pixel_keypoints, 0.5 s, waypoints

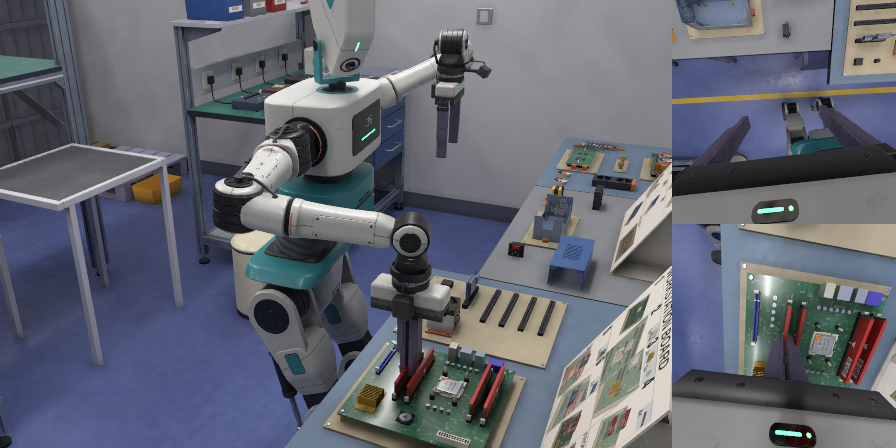R 131 255 1196, 3 92 39, 89 15 -42, 5. L 286 -202 1713, 2 92 39, -36 37 -85, 128. Base. Camera 756, -2 -92 -40

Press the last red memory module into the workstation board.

R573623500561706503582715497 L613312498604395499617370499 B500500500
